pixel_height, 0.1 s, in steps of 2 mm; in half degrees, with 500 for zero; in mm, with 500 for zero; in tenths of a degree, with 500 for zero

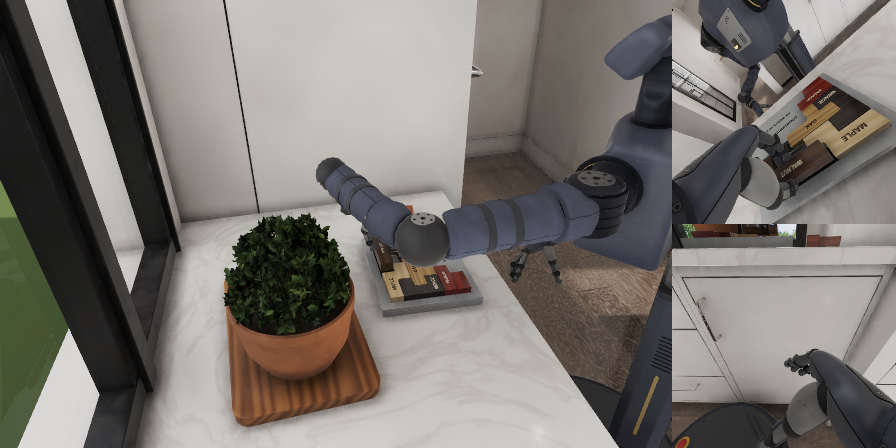R 515 938 1145, -7 81 -58, -99 1 14, 96, tips 15 -12 123, 21 106 124, 4 106 125, -13 107 122, -28 104 102. L 66 694 1002, 0 100 3, -99 0 -12, 24, tips 16 -27 124, 24 -66 125, 6 -66 125, -10 -43 56, -22 -42 51. Base. Camera 1649, -3 53 85, 100 6 0

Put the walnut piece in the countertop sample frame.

R536278356 L381246474500500500485t501480494i499511497m500510496r500500500l501501501 B500500500
